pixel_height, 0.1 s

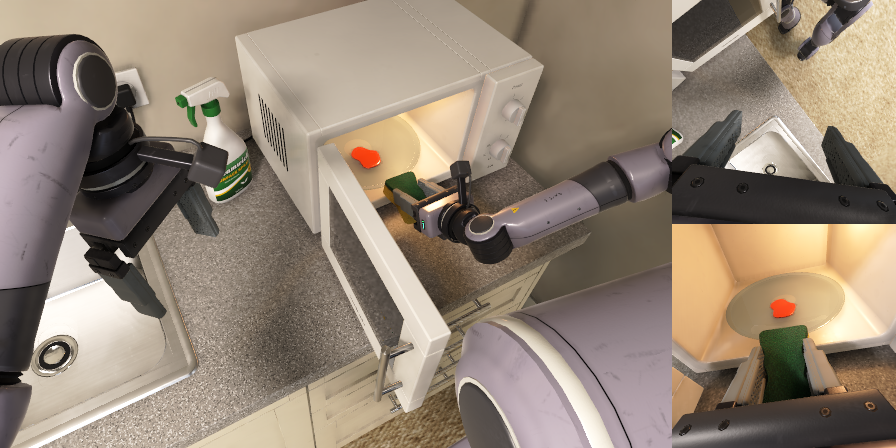R 139 669 608, -44 39 81, 88 0 47, 45. L -163 407 275, 16 98 -7, -35 -1 -94, 94. Camera 767, 0 78 62, 100 0 0

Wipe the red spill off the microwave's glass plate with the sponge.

R399179095500500500499 L176262360
